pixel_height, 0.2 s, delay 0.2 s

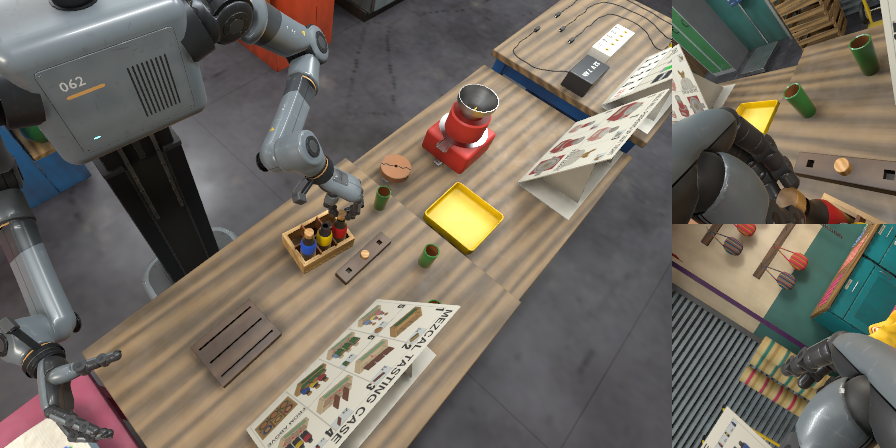R -327 761 107, 99 -14 3, 3 0 -100, 96, tips 17 -13 122, 29 106 123, 6 107 125, -18 107 121. L 81 821 523, 0 100 -1, -100 0 -1, 13, tips 17 -32 123, 25 -62 125, 6 -60 125, -14 -42 57. Camera 979, 7 86 51, 100 -8 0

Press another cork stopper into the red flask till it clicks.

R104392218500500500500t500500500i500500500m500500500r500500500 L341213153500500500487t504467486i499518493m500517492r500501500
